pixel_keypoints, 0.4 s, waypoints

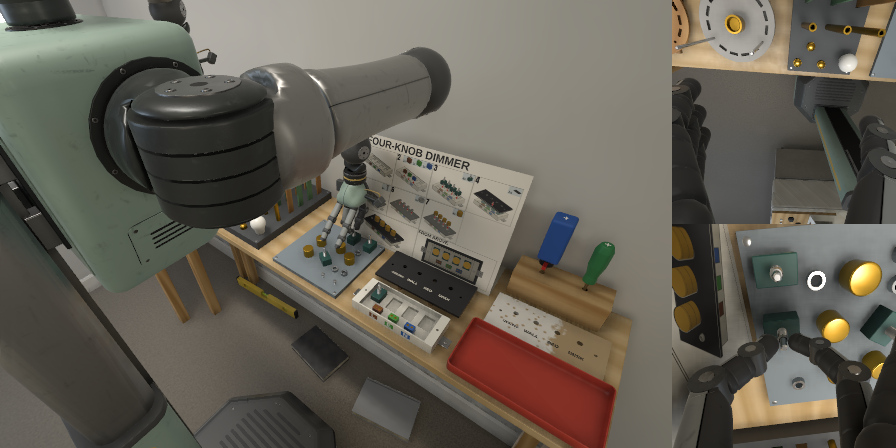R 50 9 966, 1 83 56, -64 44 -63, 7, tips 0 -14 145, 23 98 133, 0 11 147, -23 102 129. L -368 -301 923, 6 79 61, 77 36 -54, 126, tips 0 76 145, 23 -74 147, 0 -74 147, -23 -74 147. Base. Camera 654, -6 -79 -61

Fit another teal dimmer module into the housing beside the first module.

R518444496519498493515502499t500505500i500504496m500494498r500500500 L348260500379339500349324500 B500500500
